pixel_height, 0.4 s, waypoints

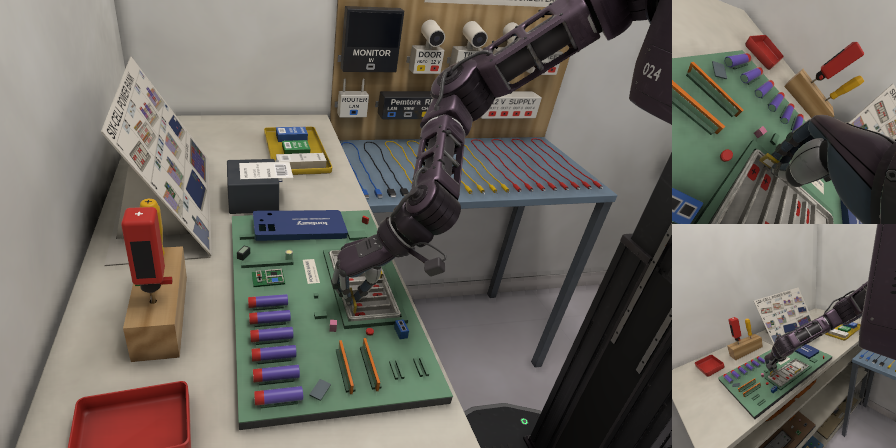R 64 549 622, -6 99 11, -99 -4 -15, 0, tips 12 32 104, 20 44 106, 6 45 105, -8 35 47, -18 35 43. Base. Camera 603, 4 55 83, 100 -7 0

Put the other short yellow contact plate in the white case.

R349299049509503500500t501509497i499495498m499495498r500498502l501499501 B500500500
